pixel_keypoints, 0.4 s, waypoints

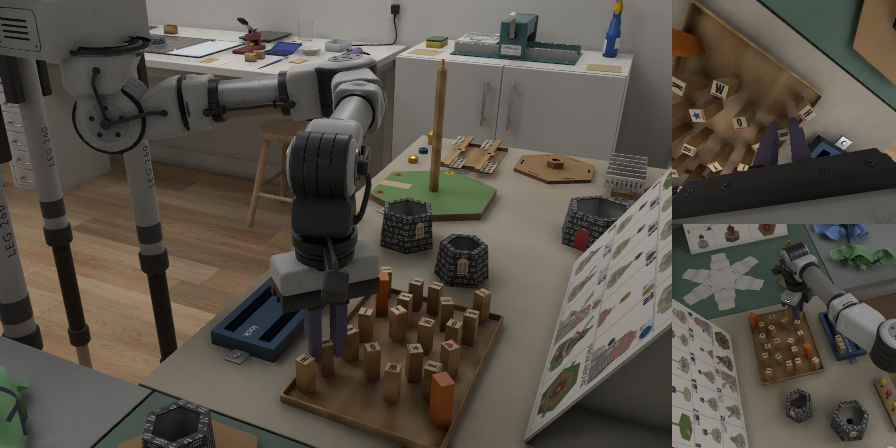R -11 142 744, 0 90 44, -93 16 -32, 15. Camera 495, 0 -90 -43

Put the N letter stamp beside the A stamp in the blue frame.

R488529497497663494481669501
